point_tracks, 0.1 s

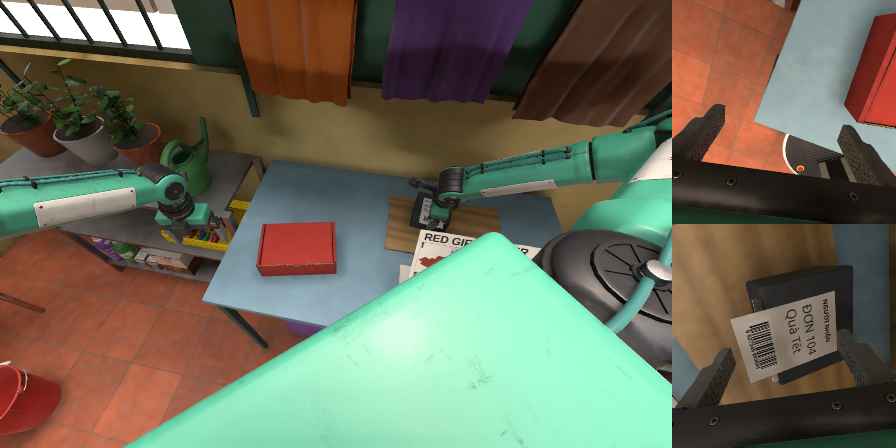R 316 -41 861, 12 26 96, 30 -93 21, 99. L -362 39 718, -1 59 81, 100 -2 3, 110. Base. Head -30 54. Camera 790, 0 -58 -81
0: (442.8, 197.1, 0.746)
1: (429.0, 227.5, 0.848)
2: (436.9, 193.5, 0.874)
10: (180.2, 209.5, 0.621)
11: (225.1, 237.0, 0.720)
12: (176.2, 238.0, 0.717)
base: (0.000, 0.000, 0.000)
head: (-0.521, 0.944)

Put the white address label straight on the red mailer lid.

0: (441.0, 199.8, 0.765)
1: (427.6, 229.1, 0.867)
2: (435.5, 195.9, 0.893)
10: (180.2, 209.6, 0.621)
11: (225.1, 237.0, 0.719)
12: (176.2, 238.0, 0.716)
